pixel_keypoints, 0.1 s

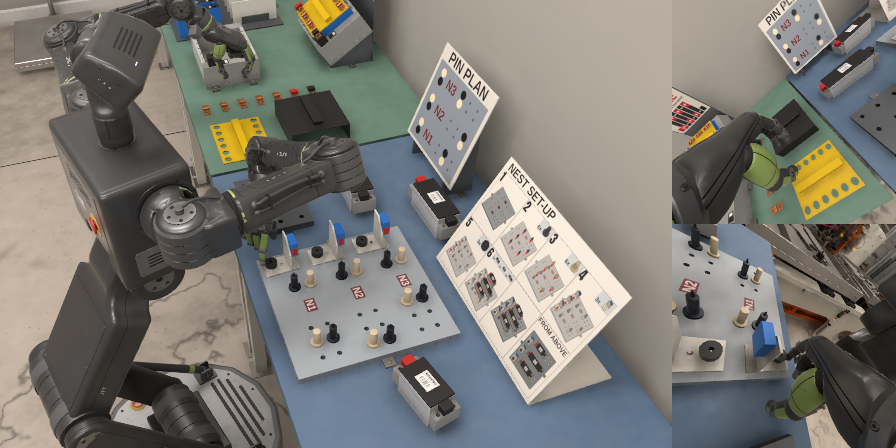R -155 52 1614, 6 74 67, -20 67 -72, 46, tips 15 7 124, 14 94 124, 6 43 74, -10 41 65, -21 39 60. L -261 -391 1802, 1 73 68, -97 17 -17, 34, tips 15 -23 124, 24 -72 125, 6 -71 125, -10 -40 66, -21 -39 59. Base. Camera 1174, 0 -73 -69

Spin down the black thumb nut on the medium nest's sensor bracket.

R424467497434513496427539499t500500500i502487501m500501499r500500500l500500500 L393210501387275501411271502t500500500i500500500m500500500r500500500l500500500 B500500500
